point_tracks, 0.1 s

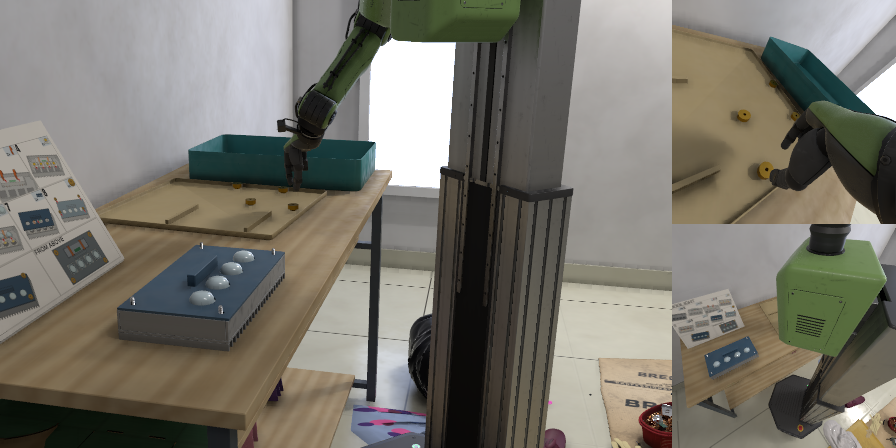R -102 -100 1695, -7 95 32, -34 -32 89, 20, tips 15 23 124, 16 71 125, 6 43 74, -10 40 66. Base. Camera 461, 2 -96 -28
0: (294.8, 132.4, 1.657)
1: (294.9, 183.7, 1.678)
2: (290.2, 179.3, 1.713)
3: (0.015, 0.023, 0.124)
4: (0.016, 0.071, 0.125)
5: (0.006, 0.043, 0.074)
6: (-0.010, 0.040, 0.066)
base: (0.000, 0.000, 0.000)

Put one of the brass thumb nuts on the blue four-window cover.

0: (293.4, 137.7, 1.664)
1: (294.5, 188.8, 1.682)
2: (289.6, 184.8, 1.717)
3: (0.015, 0.022, 0.124)
4: (0.015, 0.072, 0.125)
